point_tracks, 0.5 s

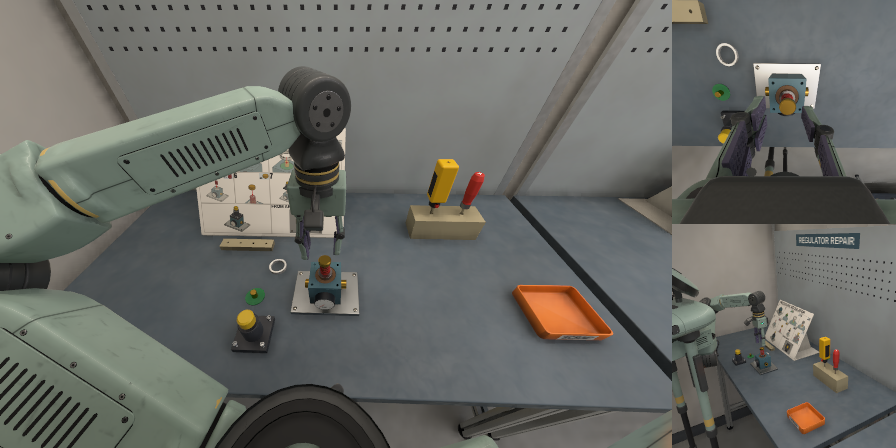R -28 40 435, -1 74 68, 100 2 -1, 46. Base. Camera 484, 0 -74 -67
0: (317.4, 191.8, 0.354)
1: (303.0, 243.8, 0.435)
2: (337.7, 244.6, 0.435)
base: (0.000, 0.000, 0.000)

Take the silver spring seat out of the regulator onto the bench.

0: (320.7, 198.9, 0.359)
1: (306.4, 249.4, 0.440)
2: (340.8, 249.9, 0.439)
